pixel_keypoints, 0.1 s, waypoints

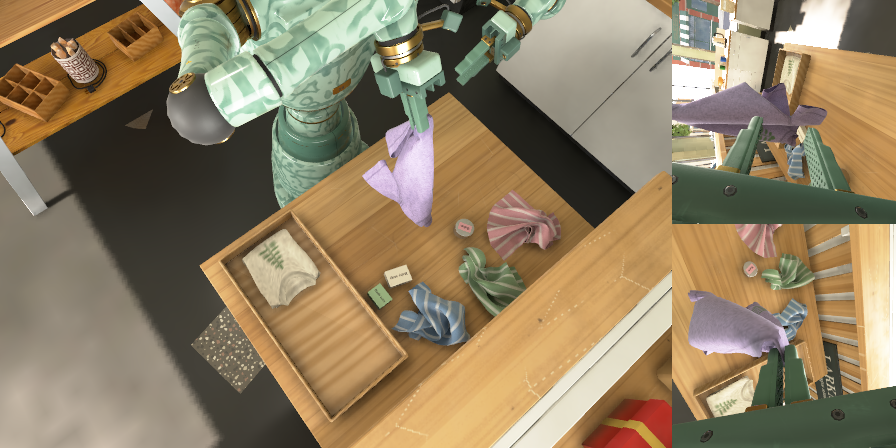R 140 -170 663, 35 66 67, 51 46 -72, 4. L 275 -326 853, -71 67 22, 35 6 93, 44. Base. Camera 1011, -1 -34 -94

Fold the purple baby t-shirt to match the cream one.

R577244496579348495584355500 L669210501626283500624265500 B500500500
